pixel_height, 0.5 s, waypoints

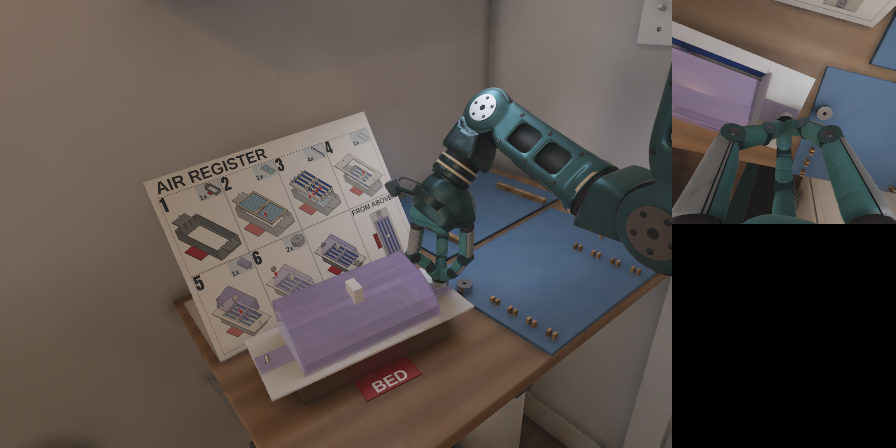R 110 441 596, -5 100 -2, 96 5 28, 0, tips 0 -7 148, 6 3 150, -4 2 150. Base. Camera 525, -6 49 87, 99 12 0

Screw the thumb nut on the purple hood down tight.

R439271083501470501500t500495501i498499499m504498498 B500500500
